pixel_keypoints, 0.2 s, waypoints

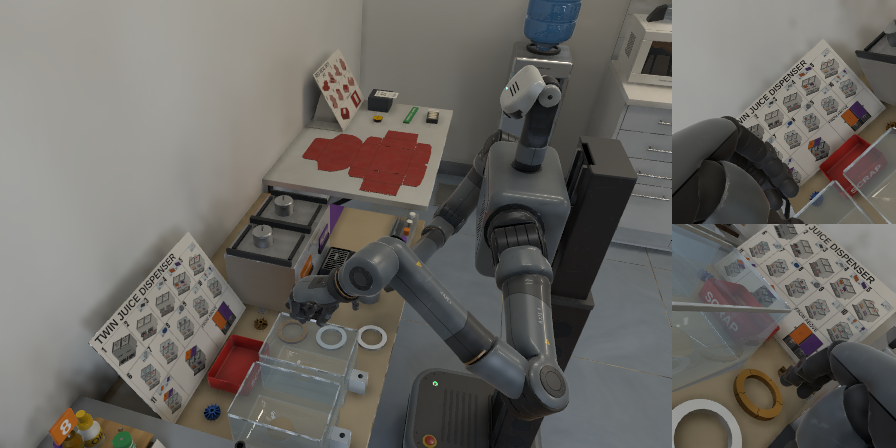R 0 230 1412, -22 79 58, -97 -11 -22, 96, tips 17 -11 122, 29 104 124, 6 105 125, -13 40 66. L -47 186 996, -9 78 61, 91 31 -27, 17, tips 17 -30 123, 25 -64 124, 6 -63 125, -13 -40 66. Base. Camera 1115, 1 -81 -59

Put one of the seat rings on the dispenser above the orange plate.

R504585499517631498477632499t500501500i500500500m500500500r500500500 Lt500500500i500499500m500501500r500500500
